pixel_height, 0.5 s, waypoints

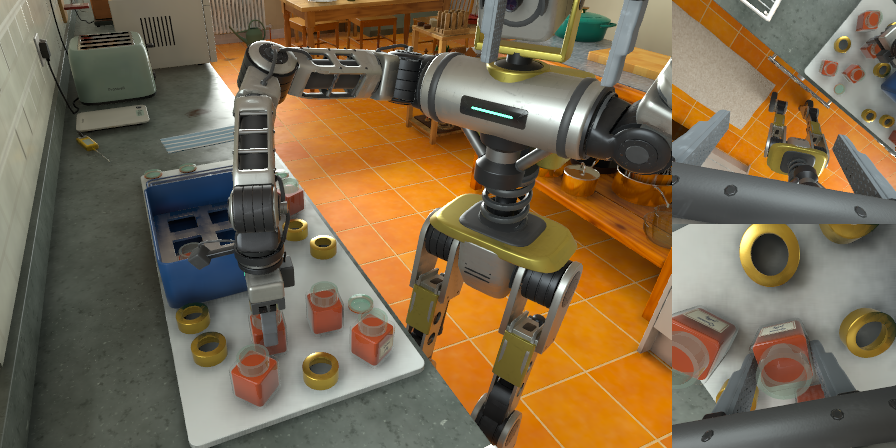R -111 554 570, 0 100 0, -26 0 96, 53. L 206 135 499, 0 100 0, -74 0 67, 110. Base. Camera 615, 0 54 84, 100 1 0

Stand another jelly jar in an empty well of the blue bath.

R257285125500500500490
